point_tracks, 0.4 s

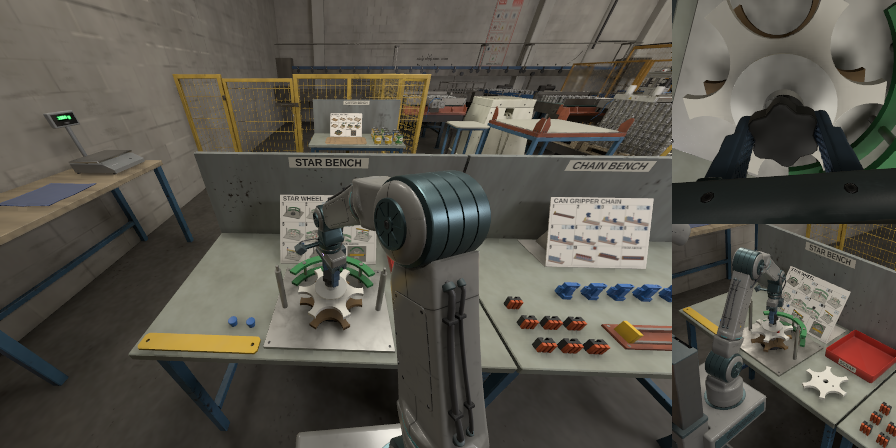R -16 167 708, 0 83 56, -47 -49 73, 49. Base. Camera 688, 0 -83 -56
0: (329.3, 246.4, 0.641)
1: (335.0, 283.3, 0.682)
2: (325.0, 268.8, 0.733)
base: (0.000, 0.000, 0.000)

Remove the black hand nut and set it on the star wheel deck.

0: (329.2, 245.5, 0.639)
1: (335.5, 280.3, 0.688)
2: (324.3, 270.0, 0.723)
